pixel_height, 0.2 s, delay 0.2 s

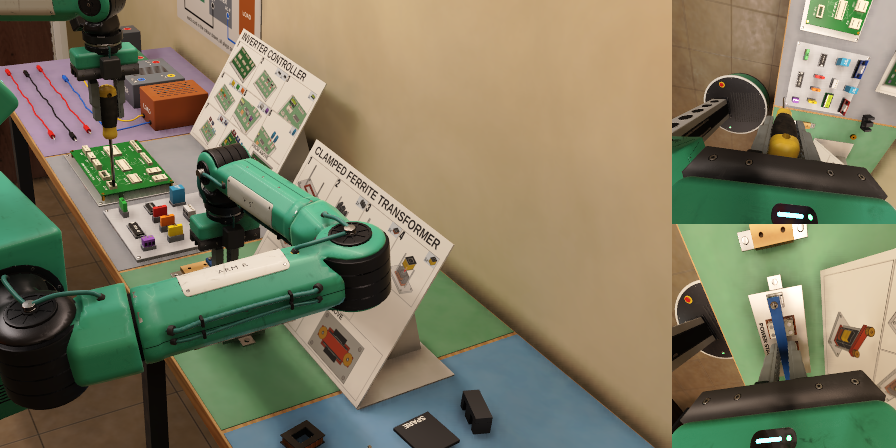R -147 838 1294, -1 100 0, 86 1 50, 13. L -383 630 1502, 0 100 -1, 86 0 50, 31. Camera 922, 3 49 87, 100 -6 0

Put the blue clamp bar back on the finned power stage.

R224280071501501500487 L107111293500500500469
